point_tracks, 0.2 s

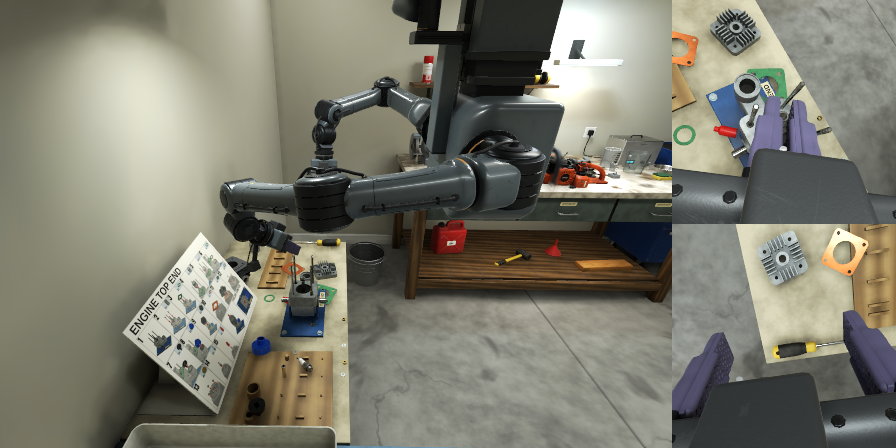R -43 -117 1241, 0 98 21, -100 0 1, 94. L -124 73 981, 51 35 78, 78 21 -60, 8. Base. Camera 772, 0 -89 -46
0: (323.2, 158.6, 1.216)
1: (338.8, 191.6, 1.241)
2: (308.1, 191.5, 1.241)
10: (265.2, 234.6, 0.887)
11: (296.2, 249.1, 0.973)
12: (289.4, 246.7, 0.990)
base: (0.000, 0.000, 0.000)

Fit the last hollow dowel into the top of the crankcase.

0: (323.2, 158.8, 1.216)
1: (338.8, 191.8, 1.241)
2: (308.1, 191.7, 1.242)
10: (262.3, 236.1, 0.909)
11: (294.5, 247.8, 0.993)
12: (289.2, 244.8, 1.009)
